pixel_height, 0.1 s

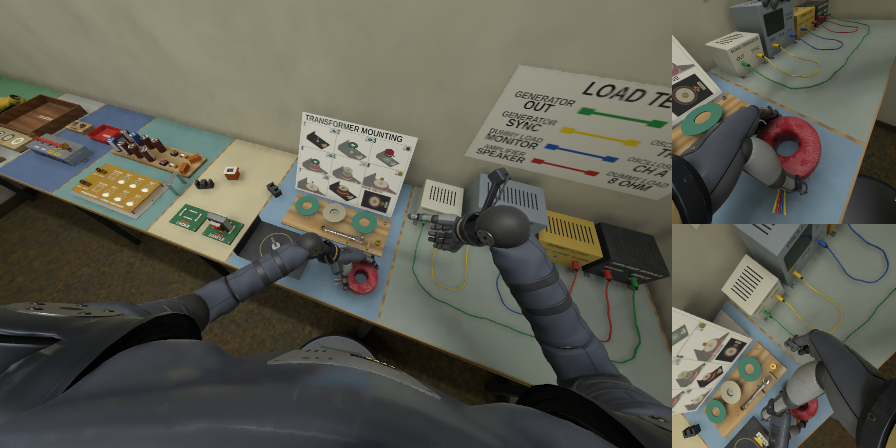R 230 495 316, -63 59 51, 72 69 9, 96, tips 15 -12 123, 21 106 124, 4 106 125, -13 107 122, -28 104 102. L 76 701 244, 26 88 -39, -83 0 -55, 96, tips 17 10 123, 22 -112 121, 4 -109 125, -13 -104 121, -28 -101 103. Base. Head 10 57. Camera 735, 0 84 54, 100 0 0

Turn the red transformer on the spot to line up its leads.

R423223240t500500500i500500500r500500500 L358275035500481500494t502475502i498521505m499518501r501507501 E500500
